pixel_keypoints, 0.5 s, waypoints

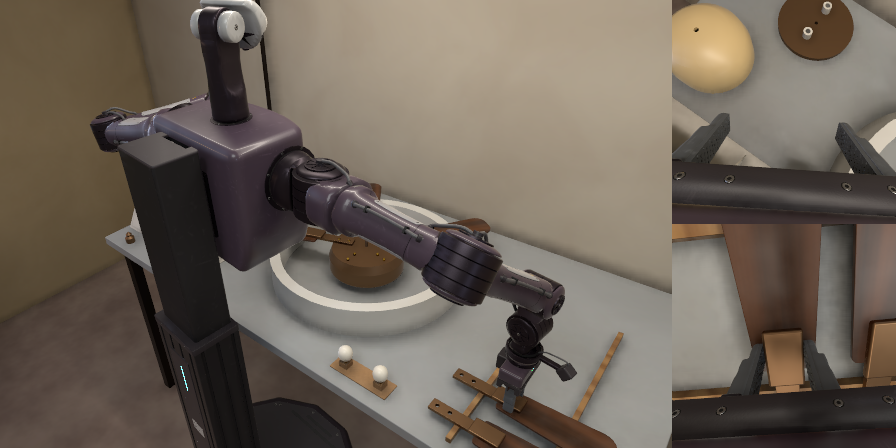R 374 367 1100, 3 85 53, -65 42 -64, 39. L -268 -180 1646, 13 43 89, 98 5 -17, 110. Base. Camera 944, -4 -85 -53

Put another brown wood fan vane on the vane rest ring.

R686653471679713462674723484 L403381500434414500395412500 B500500500
